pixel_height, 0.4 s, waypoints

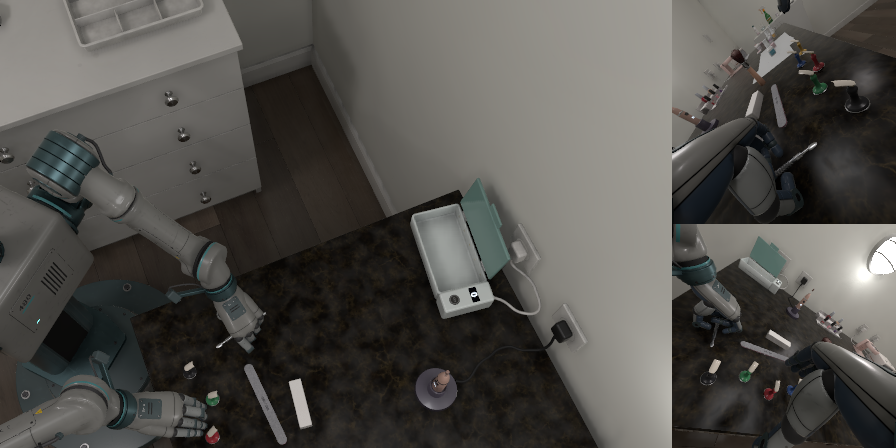R -287 1436 233, 0 100 0, 100 0 5, 93, tips 15 -10 122, 21 103 119, 4 105 123, -13 105 119, -28 102 98. L -186 1572 418, 0 100 0, -60 0 80, 9, tips 18 -28 104, 18 -68 105, 6 -36 87, -9 -31 78, -18 -32 70. Camera 1571, 1 92 39, 100 -1 0

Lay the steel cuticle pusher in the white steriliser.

R171411134t500500500 L239333000500500500501t500500500i500500500m500500500r500500500l500500500
